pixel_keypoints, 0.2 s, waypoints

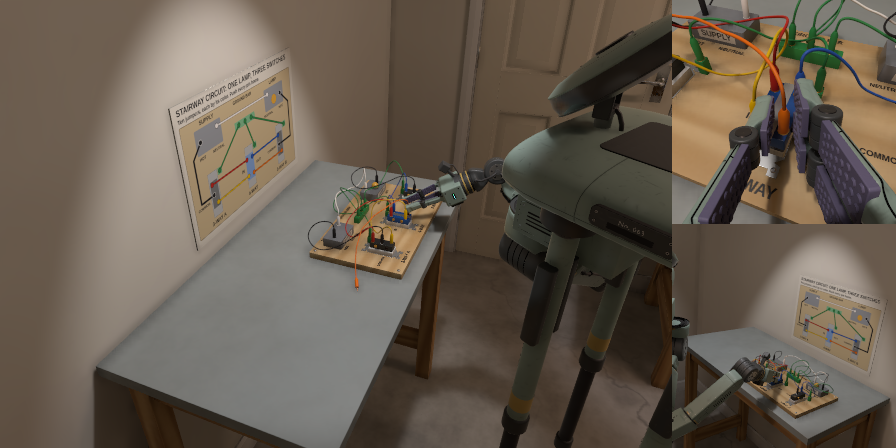R 210 -53 1460, -88 36 30, 7 -54 84, 15. Base. Camera 823, -2 -84 -54

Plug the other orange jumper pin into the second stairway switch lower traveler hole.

R615445500575474500574465500 B500500500
